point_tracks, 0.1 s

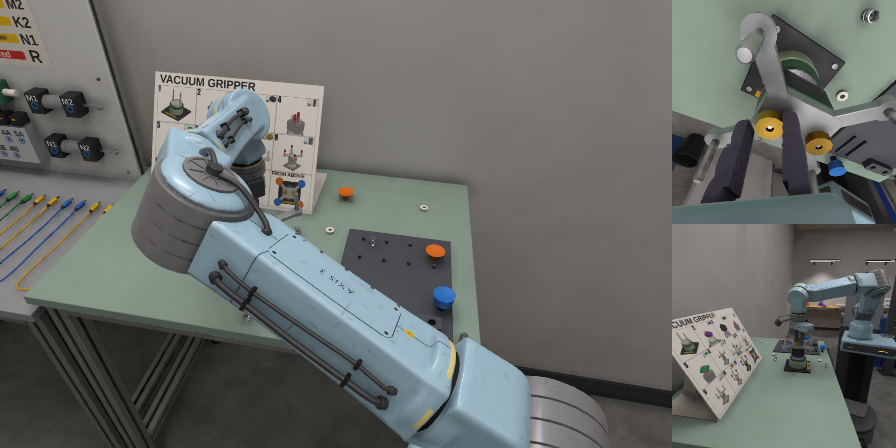R -162 -23 849, -1 77 63, 85 -32 41, 28. Base. Camera 651, 2 -78 -62
0: (243.4, 156.7, 0.773)
1: (239.3, 214.8, 0.840)
2: (262.3, 207.1, 0.859)
base: (0.000, 0.000, 0.000)

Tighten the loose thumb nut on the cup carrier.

0: (244.2, 156.1, 0.775)
1: (238.7, 216.1, 0.837)
2: (263.9, 204.5, 0.866)
